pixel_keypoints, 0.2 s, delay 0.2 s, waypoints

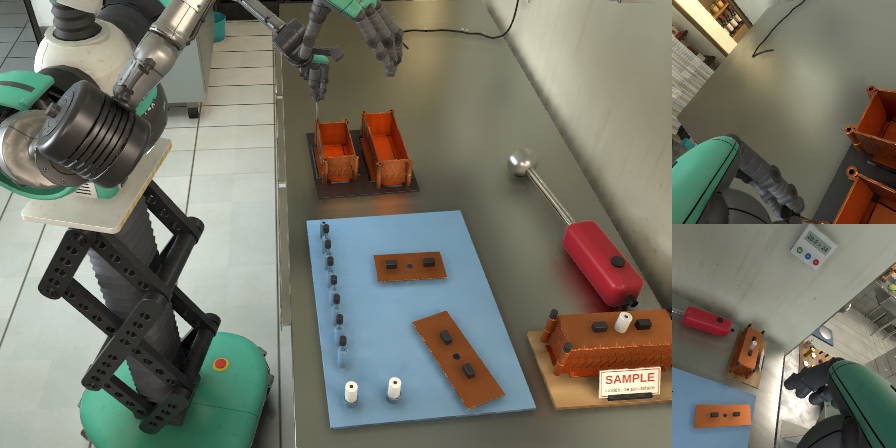R 16 -226 851, -1 73 68, 98 13 -12, 96, tips 15 -12 123, 21 106 124, 4 106 125, -13 107 122, -28 104 102. L -45 -318 1569, 0 74 68, -38 63 -68, 2, tips 15 -37 124, 24 -51 126, 5 -57 125, -10 -43 56, -22 -42 51. Base. Camera 990, 1 -73 -68

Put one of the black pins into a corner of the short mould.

R514125500469241500554253500 L480242502479310504482306500t501491498i499504498m500507497r500500500l501502501 B500501500
